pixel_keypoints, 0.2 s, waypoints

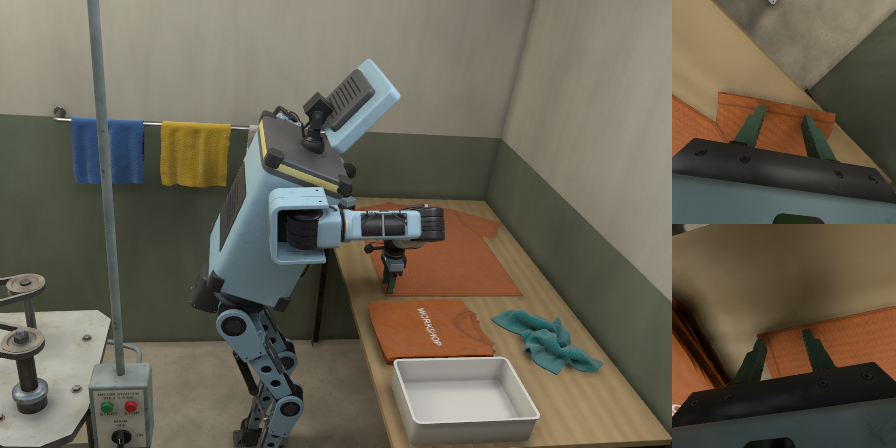R 175 207 2104, -11 87 48, -17 -49 85, 51. L 14 -8 2467, -10 88 46, -63 -42 65, 51. Base. Camera 1981, 11 -87 -47

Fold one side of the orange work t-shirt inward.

R556546501 L506456501 B500500500
